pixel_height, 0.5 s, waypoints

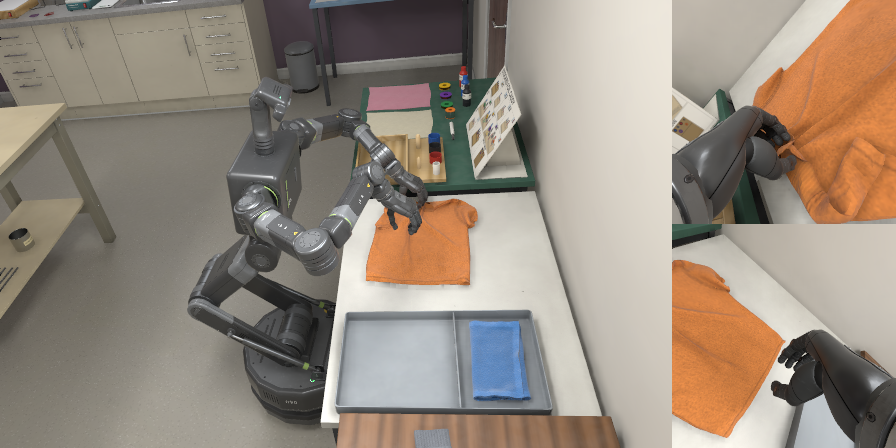R 64 1100 1370, -9 100 1, 99 9 -8, 30, tips 15 25 124, 21 69 126, 4 69 125, -12 70 122, -28 72 109. L 122 1273 1704, 0 100 0, -94 0 34, 24, tips 15 -27 124, 21 -66 125, 4 -67 125, -12 -67 122, -28 -69 110. Base. Camera 1305, -8 61 79, 99 13 0

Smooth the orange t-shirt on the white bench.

R402225206500500500501t500500500i500500500m500500500r500500500l500500500 L412204032500500500486t500492500i500507500m500507500r500509500l500511500 B500500500
